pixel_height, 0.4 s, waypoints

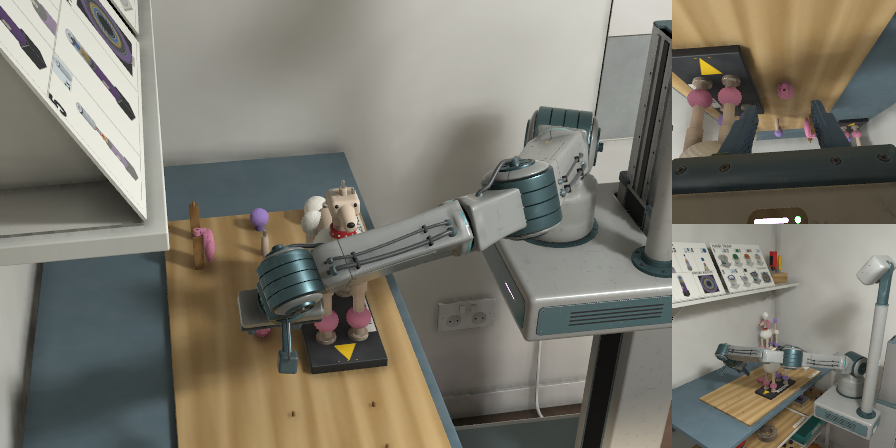R -87 896 1175, -14 77 62, -98 -1 -22, 55. Camera 1037, 0 53 85, 100 0 0

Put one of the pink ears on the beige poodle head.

R262318051526499506500
